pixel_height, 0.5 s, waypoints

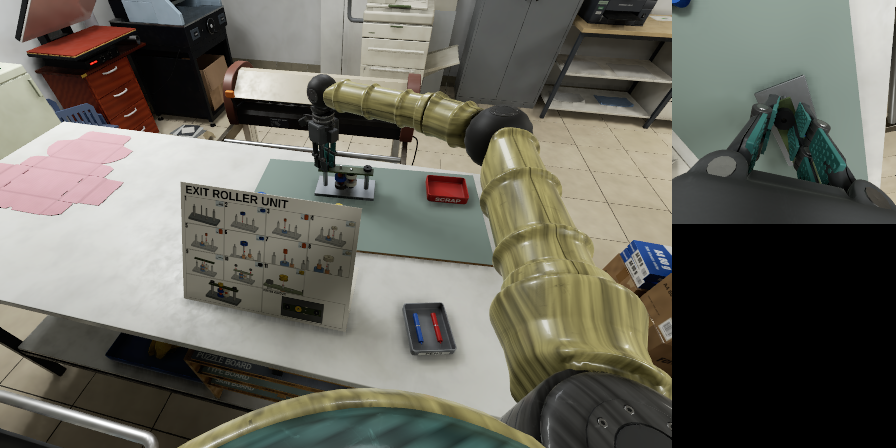R -36 608 873, 0 100 0, 71 0 71, 23. Base. Head -24 46. Camera 724, 0 72 70, 100 0 0

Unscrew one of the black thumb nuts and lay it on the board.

R324161116500385500477 B500500500 E500500
